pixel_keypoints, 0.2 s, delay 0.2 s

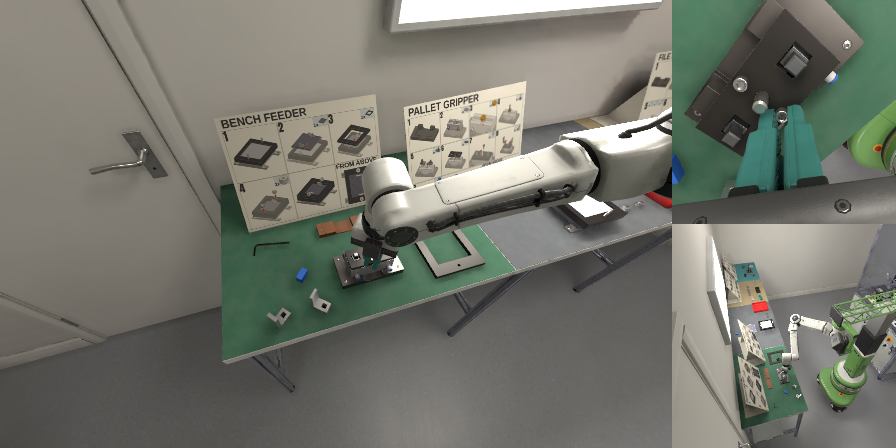R 83 83 576, 0 64 77, 92 29 -24, 9. Base. Head -22 50. Camera 569, 0 -64 -77

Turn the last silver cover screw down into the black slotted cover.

R541503500526545508543559492 B500500500 E499499
